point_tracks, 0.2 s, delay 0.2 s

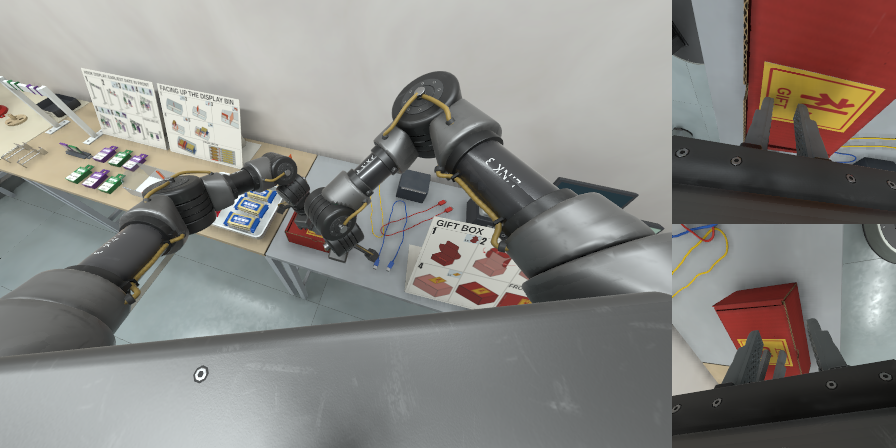R 21 63 691, 3 19 98, -28 95 -17, 50. L -59 14 805, 31 55 78, 29 -83 47, 24. Base. Camera 796, 0 -52 -85
0: (341.5, 238.6, 0.573)
1: (344.7, 232.5, 0.697)
2: (338.6, 254.3, 0.685)
10: (304.9, 206.9, 0.711)
11: (320.6, 221.9, 0.815)
12: (316.5, 232.3, 0.795)
base: (0.000, 0.000, 0.000)

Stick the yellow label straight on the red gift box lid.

0: (341.5, 238.5, 0.574)
1: (344.8, 232.4, 0.697)
2: (338.6, 254.2, 0.685)
10: (304.8, 206.9, 0.711)
11: (320.6, 221.9, 0.814)
12: (316.5, 232.3, 0.794)
